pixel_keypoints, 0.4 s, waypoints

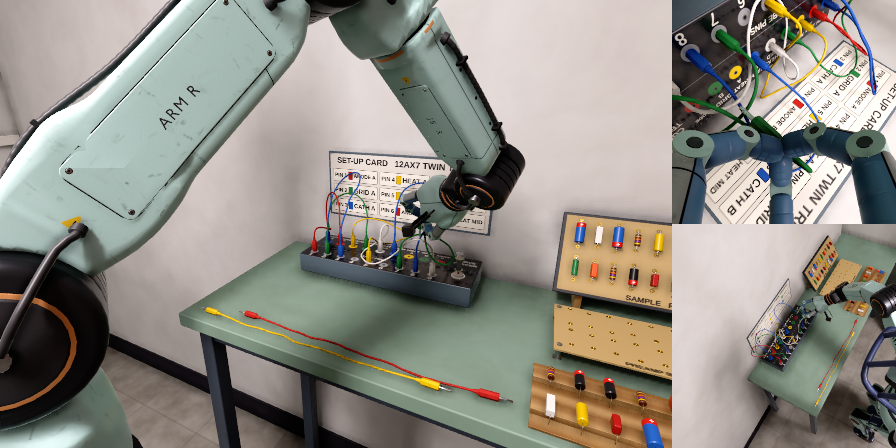R 172 -22 772, -16 18 97, -15 -98 16, 0, tips 0 -9 131, 8 1 134, -7 1 134. Base. Camera 428, -3 -94 -34

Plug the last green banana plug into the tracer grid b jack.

R611475575587498565586487563t500506495i483493486m517493487 B500500500
